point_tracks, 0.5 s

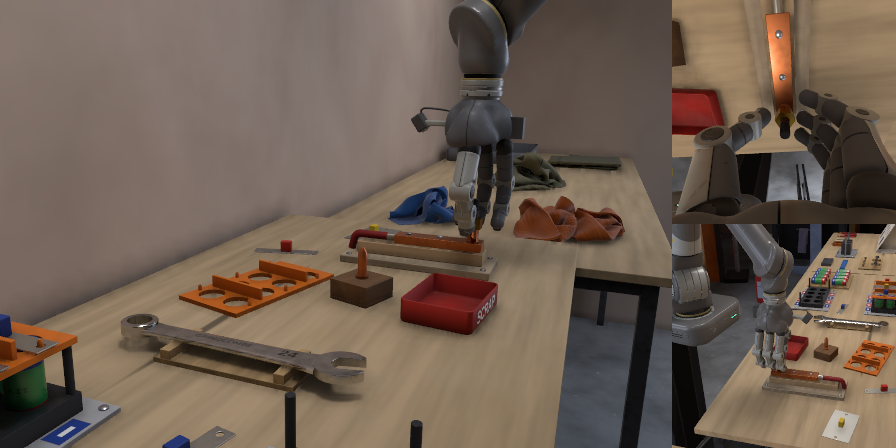R 207 -11 930, -1 97 23, 49 -19 85, 34, tips 0 -30 176, 30 28 178, 0 28 178, -30 28 178. Camera 286, 1 -97 -23
0: (477.3, 135.7, 0.902)
1: (466.4, 218.9, 0.907)
2: (477.4, 212.3, 0.953)
3: (0.000, -0.030, 0.176)
4: (0.030, 0.028, 0.178)
5: (0.000, 0.028, 0.178)
6: (-0.030, 0.028, 0.178)

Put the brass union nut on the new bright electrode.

0: (477.6, 133.2, 0.900)
1: (461.4, 214.7, 0.917)
2: (482.8, 211.6, 0.940)
3: (0.000, -0.024, 0.176)
4: (0.030, 0.022, 0.178)
5: (0.000, 0.023, 0.178)
6: (-0.030, 0.021, 0.178)
